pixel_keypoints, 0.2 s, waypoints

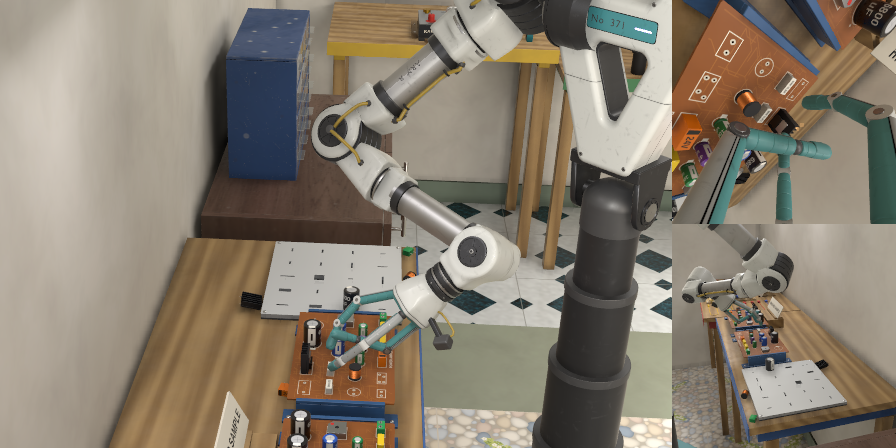R 7 217 1695, -73 59 34, -68 -60 -43, 56, tips 0 46 164, 25 15 199, -25 15 199. Base. Camera 1033, 2 -89 -45

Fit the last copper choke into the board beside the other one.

R559597510524674517494660509t500501500i499500500m500499500 B500499500
